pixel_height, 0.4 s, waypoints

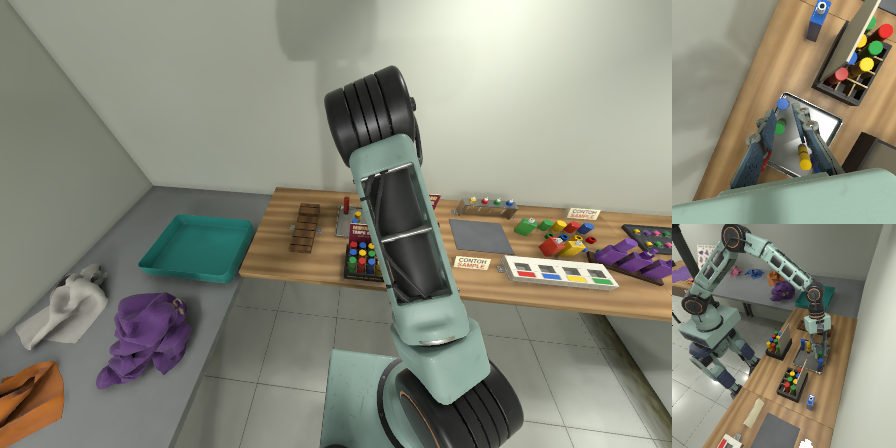R 154 559 626, 26 95 18, 56 0 -83, 31. Base. Camera 680, 0 76 65, 100 0 0

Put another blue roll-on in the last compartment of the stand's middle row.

R377198091500500500500 B500500500
